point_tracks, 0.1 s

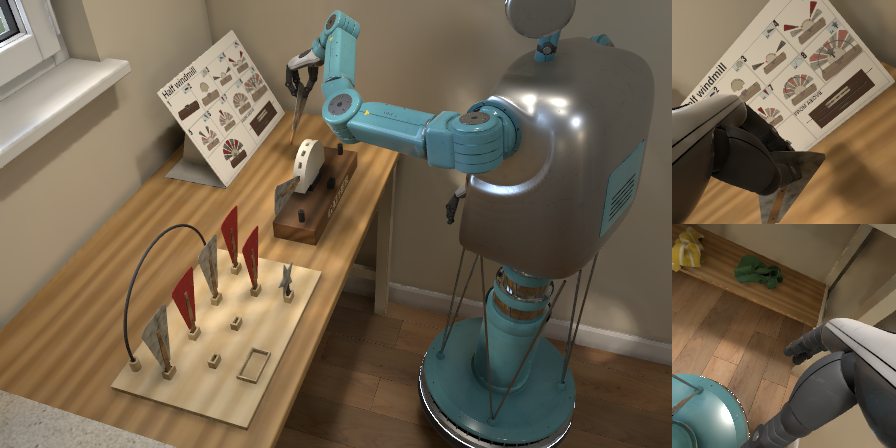R 382 -10 1608, 15 94 30, -84 -4 54, 96, tips 15 -12 123, 21 106 124, 4 106 125. L -90 -353 1522, -4 77 64, 96 20 -18, 0, tips 15 -41 124, 20 -51 125, 5 -53 125. Base. Camera 1736, -2 -76 -65
0: (465.8, 178.8, 1.572)
1: (489.2, 220.3, 1.576)
2: (449.8, 218.8, 1.639)
3: (0.015, -0.012, 0.123)
4: (0.021, 0.106, 0.124)
5: (0.004, 0.106, 0.125)
10: (301.7, 49.3, 1.445)
11: (305.3, 92.7, 1.521)
12: (298.2, 91.6, 1.524)
13: (0.015, -0.041, 0.124)
14: (0.020, -0.051, 0.125)
15: (0.005, -0.053, 0.125)
base: (0.000, 0.000, 0.000)

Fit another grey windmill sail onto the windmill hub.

0: (465.9, 178.8, 1.572)
1: (489.3, 220.3, 1.576)
2: (449.8, 218.7, 1.639)
10: (320.2, 48.7, 1.480)
11: (320.0, 93.7, 1.540)
12: (313.0, 92.4, 1.543)
13: (0.017, -0.056, 0.117)
14: (0.020, -0.040, 0.120)
15: (0.005, -0.047, 0.122)
